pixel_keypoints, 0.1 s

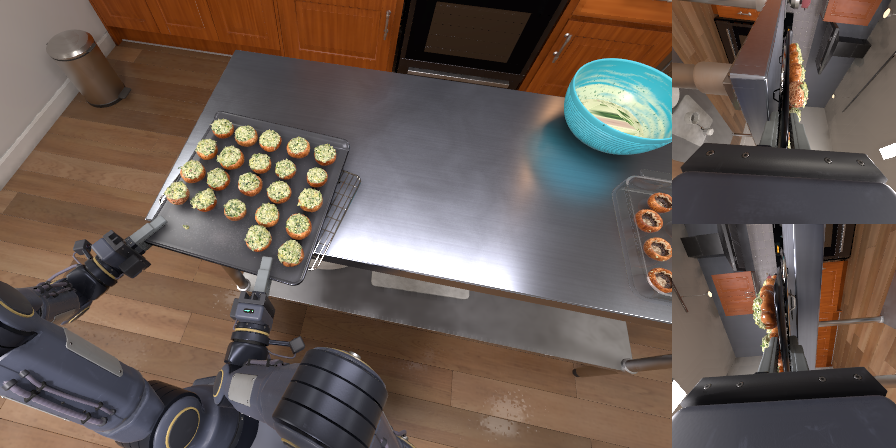R -138 84 693, 12 -88 46, 0 47 88, 15. L -373 2 736, 67 -66 34, 0 -46 -89, 15. Camera 676, 0 -46 -89

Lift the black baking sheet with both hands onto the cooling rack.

R414670482 L265571486
